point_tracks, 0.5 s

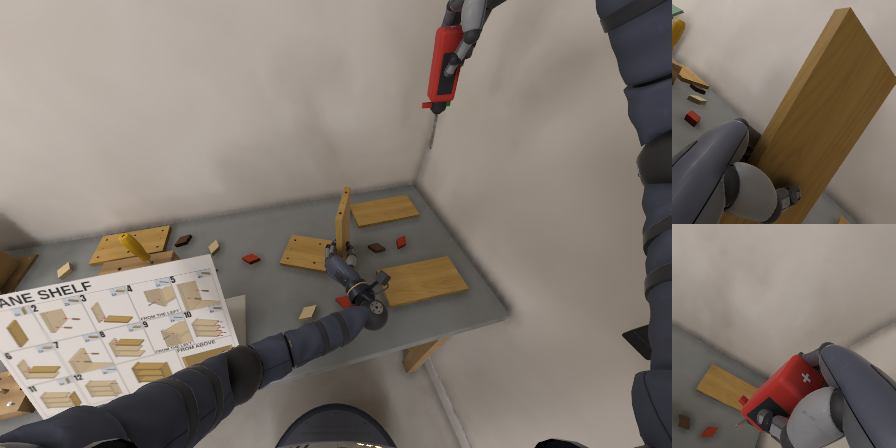R 200 -276 419, 0 68 73, -17 -72 67, 33, tips 26 28 123, 20 78 126, 3 75 125, -12 63 120, -28 71 109. L 23 58 717, 14 -58 80, 94 33 7, 10, tips 16 -34 124, 17 -61 126, 4 -59 125, -12 -54 120, -26 -54 109. Base. Head 0 47. Camera 672, 0 -68 -73
0: (480.1, -36.6, 0.330)
1: (457.4, 69.3, 0.401)
2: (442.4, 60.7, 0.436)
3: (0.026, 0.028, 0.123)
4: (0.020, 0.078, 0.126)
5: (0.003, 0.075, 0.125)
6: (-0.012, 0.063, 0.120)
7: (-0.028, 0.071, 0.109)
10: (337.1, 272.5, 0.620)
11: (347.3, 244.2, 0.718)
12: (337.8, 240.9, 0.715)
13: (0.016, -0.034, 0.124)
14: (0.017, -0.061, 0.126)
15: (0.004, -0.059, 0.125)
16: (-0.012, -0.054, 0.120)
17: (-0.026, -0.054, 0.109)
base: (0.000, 0.000, 0.000)
head: (0.000, 0.821)

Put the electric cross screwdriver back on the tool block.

0: (480.8, -38.3, 0.328)
1: (455.5, 67.2, 0.403)
2: (444.6, 61.0, 0.429)
3: (0.026, 0.075, 0.095)
4: (0.020, 0.041, 0.114)
5: (0.004, 0.062, 0.121)
6: (-0.012, 0.064, 0.120)
10: (336.5, 274.2, 0.626)
11: (345.8, 245.7, 0.723)
12: (339.5, 243.7, 0.723)
13: (0.019, -0.066, 0.110)
14: (0.019, -0.038, 0.118)
15: (0.004, -0.054, 0.123)
16: (-0.011, -0.053, 0.120)
17: (-0.028, -0.054, 0.109)
